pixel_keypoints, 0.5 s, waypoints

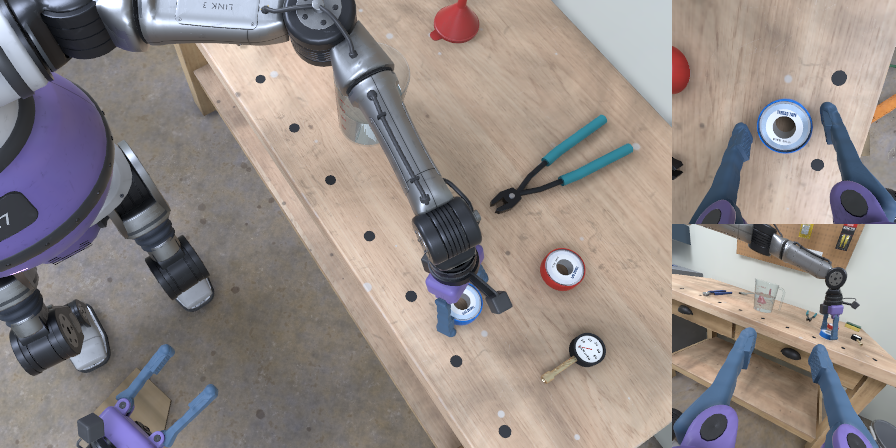R -202 203 867, 64 -71 29, 77 59 -24, 67. L 193 117 985, 26 52 81, -55 77 -32, 85. Camera 984, 0 -38 -93

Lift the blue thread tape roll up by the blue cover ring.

R284832500 L615559503612642509635586497
